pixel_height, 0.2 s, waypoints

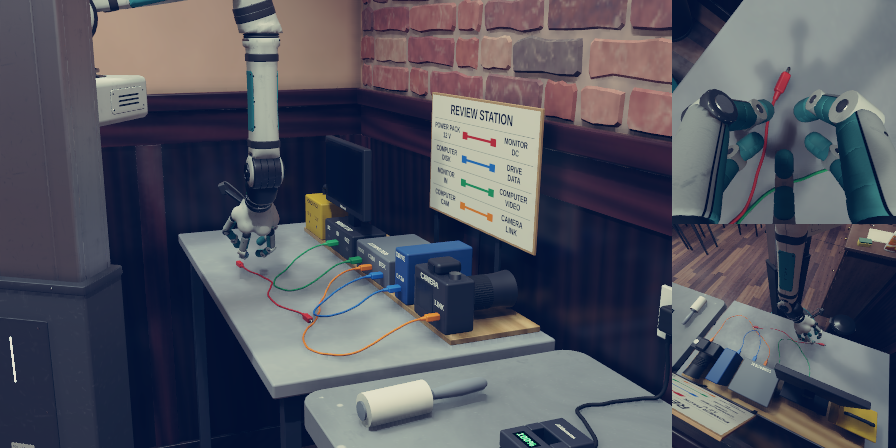R -203 479 1716, -21 79 57, 98 18 11, 39, tips 0 -27 147, 26 -9 146, 16 22 147, -16 22 147, -26 -8 147. Base. Camera 550, 0 24 97, 100 1 0

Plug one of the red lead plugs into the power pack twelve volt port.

R245243069498492500501t500500500i500500500m500500500r500500500l499500500 B500500500
